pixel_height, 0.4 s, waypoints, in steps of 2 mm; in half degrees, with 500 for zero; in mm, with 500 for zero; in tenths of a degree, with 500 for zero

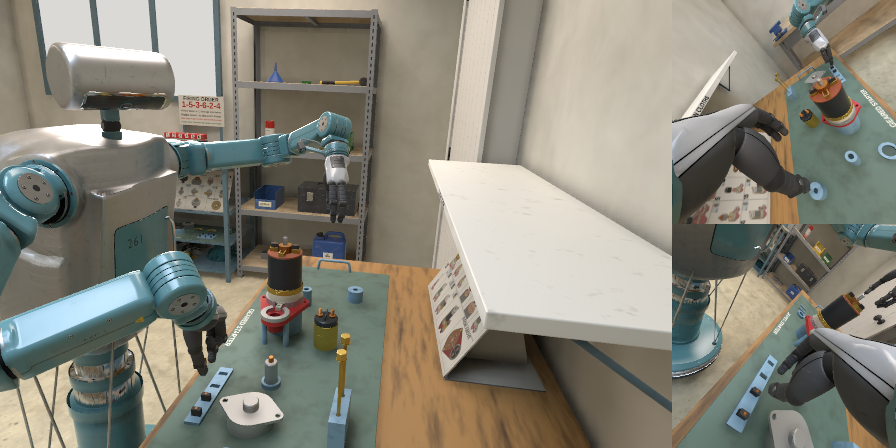R -199 445 617, 1 100 1, 16 -1 99, 8, tips 15 30 124, 15 63 126, 7 43 74. L 6 279 998, 1 100 0, -19 0 98, 71, tips 16 -4 124, 24 -90 125, 7 -90 125. Base. Camera 1327, 1 30 96, 100 -4 0

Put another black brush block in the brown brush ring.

R204366438499500501501t500500500i499500500m500500500 L332211524t500500500i500500500m500499500 B500500500
